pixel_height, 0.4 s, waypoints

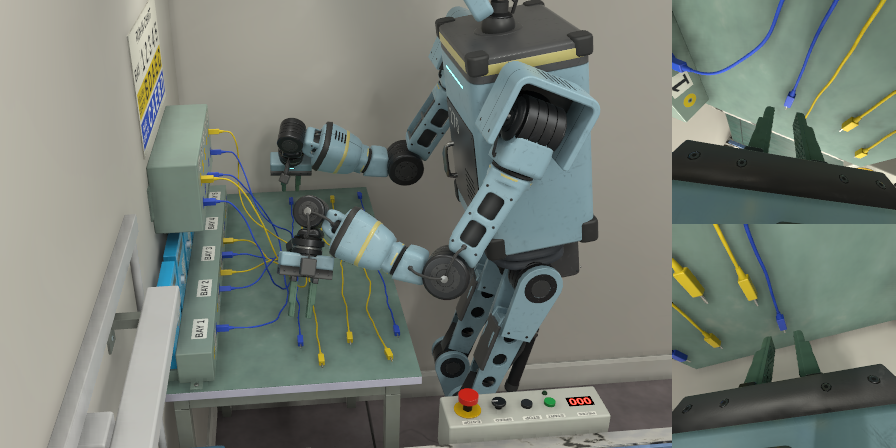R -143 920 2035, -7 89 45, -100 -5 -7, 26. L -91 919 1399, -13 87 -48, 97 21 12, 26. Base. Camera 982, -1 46 89, 100 2 0

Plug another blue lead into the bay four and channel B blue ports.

R290197018501501495500 L299331022502507477500 B500500500
